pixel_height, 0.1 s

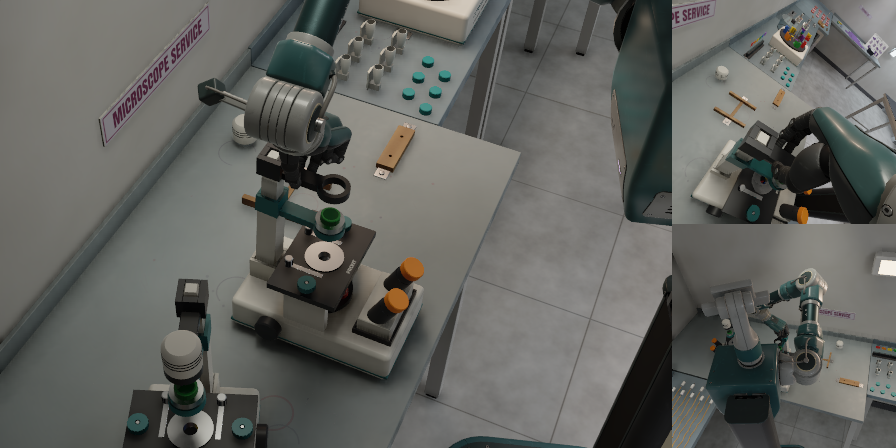R -3 902 920, -5 100 2, 41 0 91, 17, tips 15 33 123, 23 64 125, 6 64 124, -10 42 56, -22 42 51. Base. Camera 1186, 4 73 68, 100 -5 0

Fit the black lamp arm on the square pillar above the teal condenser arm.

R299175279500500500485t501518493i499491498m500490496r500500500l500500501 B500500500
